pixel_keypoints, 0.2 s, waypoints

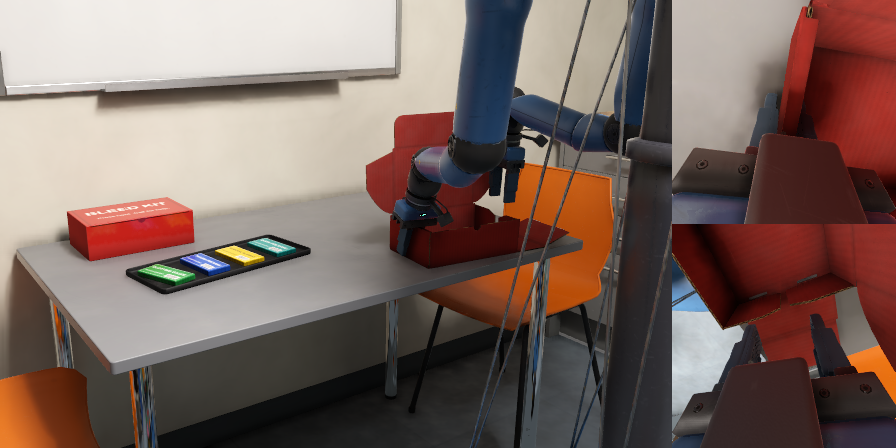R 405 -72 1763, -2 96 29, -33 -28 90, 56. L 166 56 1690, -17 84 51, 90 -9 43, 17. Base. Camera 1265, 0 -96 -27

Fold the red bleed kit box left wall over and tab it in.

R678378506678455509667445505 L581472502576536502565539504 B500500500
